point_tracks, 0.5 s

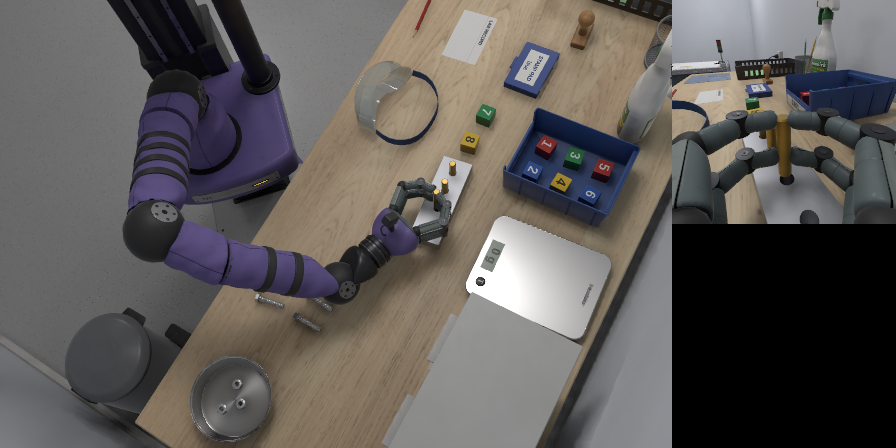R 192 -56 1240, 75 -64 18, 65 65 -38, 7, tips 18 -12 130, 18 11 129, -18 11 129, -18 -11 130. Camera 1213, -16 -38 -91
0: (391.8, 234.5, 1.219)
1: (434.2, 187.7, 1.245)
2: (444.6, 197.1, 1.235)
3: (0.018, -0.012, 0.130)
4: (0.018, 0.011, 0.129)
5: (-0.018, 0.011, 0.129)
6: (-0.018, -0.011, 0.130)

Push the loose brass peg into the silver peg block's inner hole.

0: (392.3, 236.3, 1.222)
1: (436.0, 190.9, 1.247)
2: (443.7, 197.8, 1.239)
3: (0.018, -0.005, 0.126)
4: (0.018, 0.000, 0.123)
5: (-0.018, -0.001, 0.123)
6: (-0.018, 0.002, 0.121)
